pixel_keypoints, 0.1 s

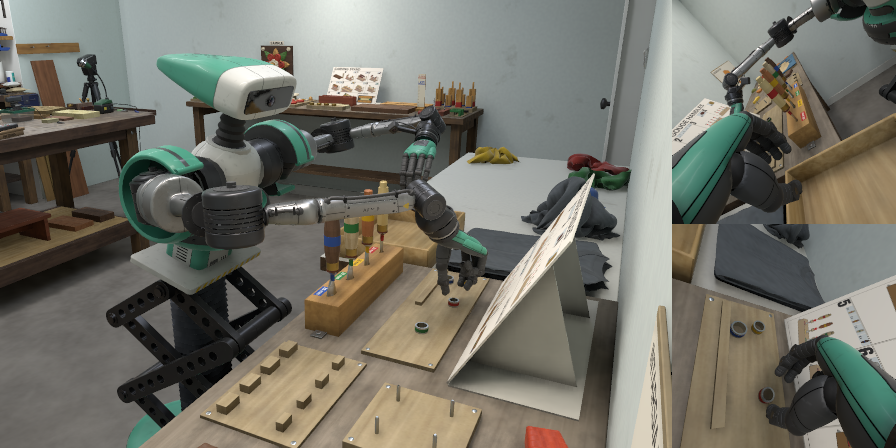R 234 119 1125, 0 95 32, 84 -18 52, 34, tips 15 22 125, 24 71 125, 7 71 125, -10 40 66, -21 39 59. L 184 -89 1446, -13 99 0, 35 5 93, 34, tips 15 -22 125, 21 -71 125, 4 -71 126, -12 -72 122, -27 -74 109. Base. Camera 524, 0 -95 -32

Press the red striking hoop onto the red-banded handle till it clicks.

R622516505608606506626596503t500502500i499498500m500498500r500500500l500500500 L577376500574447498569444503t500500500i500500500m500500500l500500500 B500500500
